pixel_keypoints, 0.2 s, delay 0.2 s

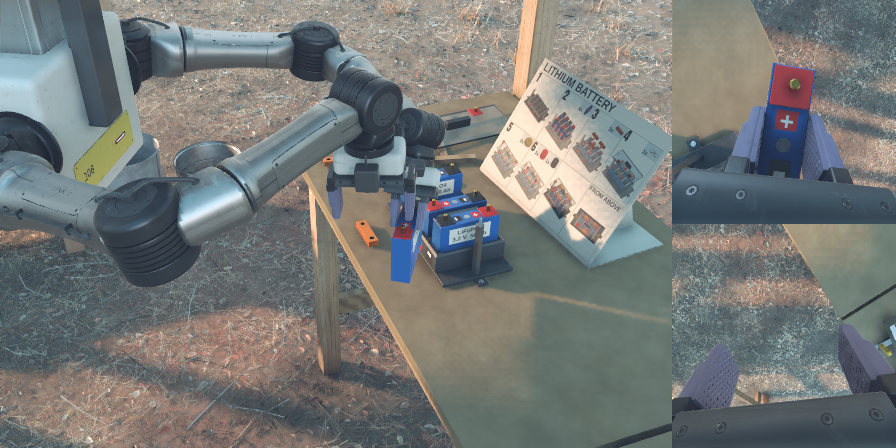R 54 -27 1105, 9 78 62, 99 2 -17, 94. L 132 -3 1409, -13 99 0, -97 -12 23, 36. Base. Camera 1843, -3 -81 -58

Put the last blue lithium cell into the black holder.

R531366500 L573351501574447495585446505 B500500500
